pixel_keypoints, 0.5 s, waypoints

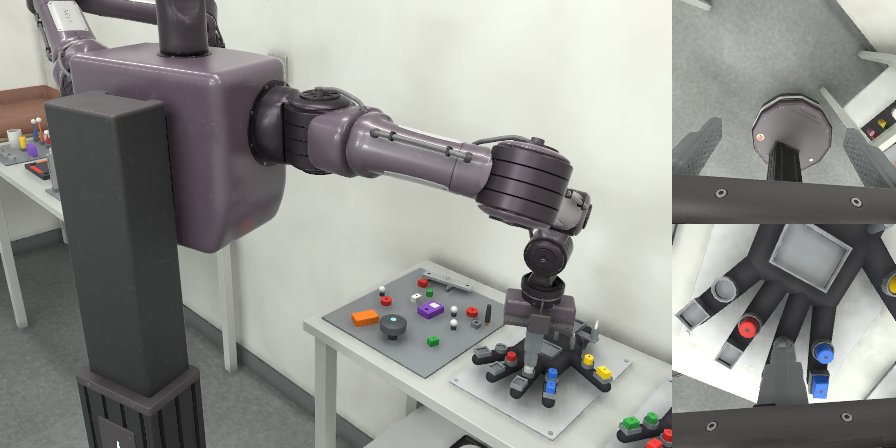R 340 233 1120, -1 91 41, 97 11 -21, 0. L -292 -198 1490, -1 91 41, 99 6 -11, 110. Base. Camera 747, 1 -91 -41

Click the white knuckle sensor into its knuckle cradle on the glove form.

R699624508 L370294500401373500347370500 B500500500
